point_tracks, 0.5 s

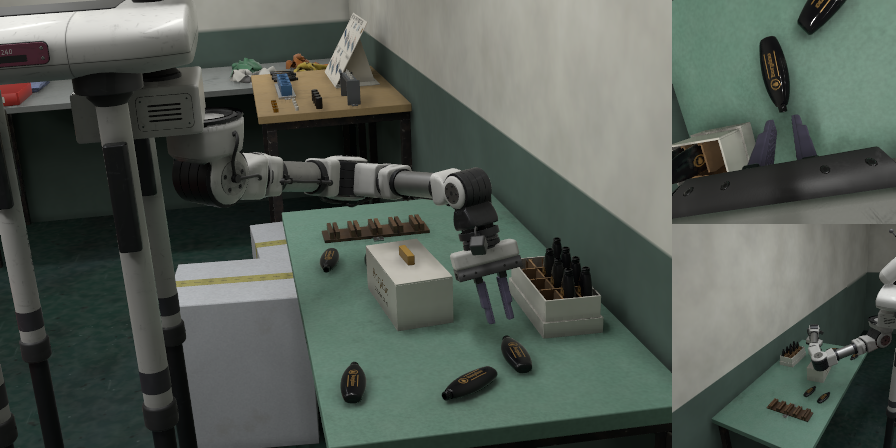R 282 156 1512, 25 97 3, -97 25 -1, 22. Base. Camera 708, -6 -94 -33
0: (481.4, 246.0, 1.508)
1: (510.3, 310.2, 1.512)
2: (486.7, 316.4, 1.511)
base: (0.000, 0.000, 0.000)

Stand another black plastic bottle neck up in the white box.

0: (486.6, 265.6, 1.509)
1: (509.3, 331.3, 1.512)
2: (497.9, 334.2, 1.512)
